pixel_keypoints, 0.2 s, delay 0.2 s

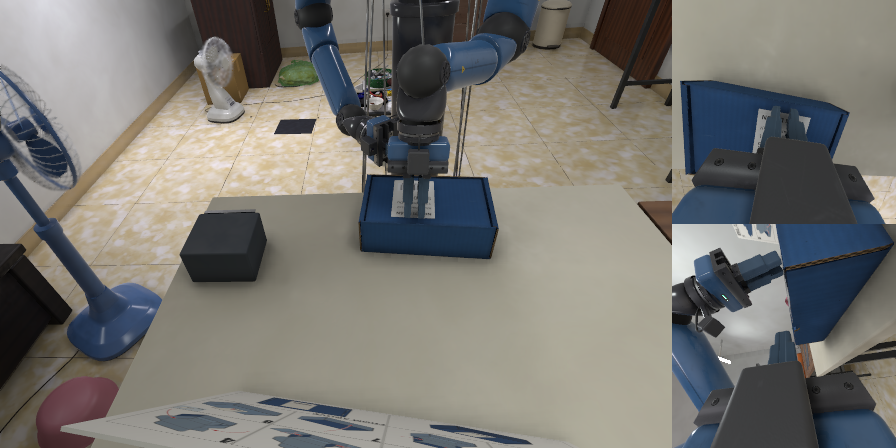R 150 -132 794, 50 54 -68, 8 75 66, 0. L 137 -26 674, 4 90 44, -99 -4 16, 12. Base. Camera 1323, -8 -75 -65

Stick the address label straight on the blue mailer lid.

R539385506572412504571428509 L581372520570471518585472520 B500500500
